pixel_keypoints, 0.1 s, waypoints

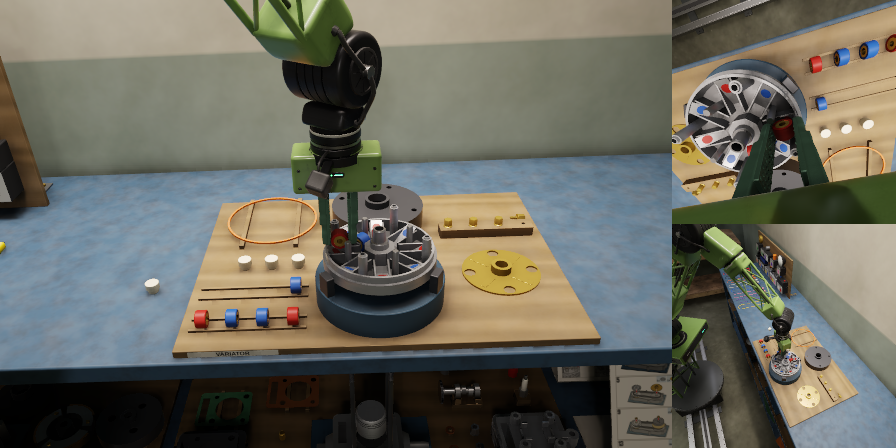R 5 25 799, 4 86 51, -100 4 2, 24. Base. Camera 538, -4 -86 -51

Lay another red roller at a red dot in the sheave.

R499415506510533505496533505 B500500500
